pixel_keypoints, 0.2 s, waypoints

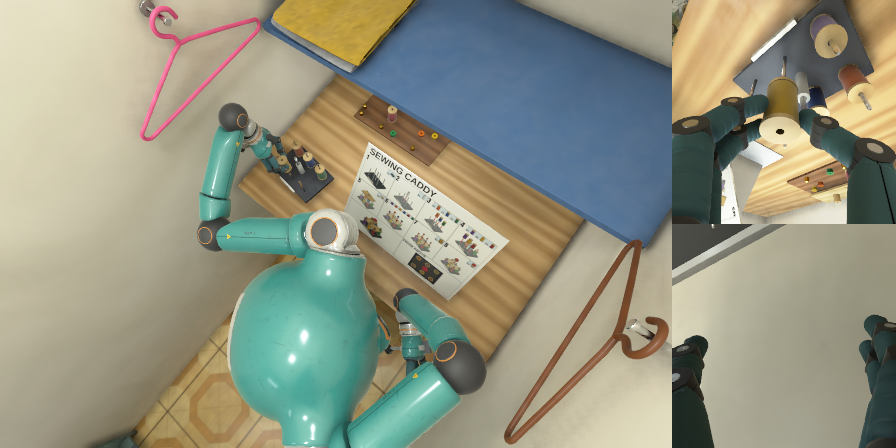R 207 432 856, 6 96 -29, 47 23 85, 126, tips 0 -75 146, 12 74 147, -12 74 147. L -165 -195 1058, 38 29 88, 1 -95 31, 23, tips 0 20 145, 12 -20 146, -12 -20 147. Base. Camera 1073, -13 -29 -95

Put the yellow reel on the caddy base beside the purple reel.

R575680500 L424376504446399501446412506t500489496i500508497m500508497 B500500500
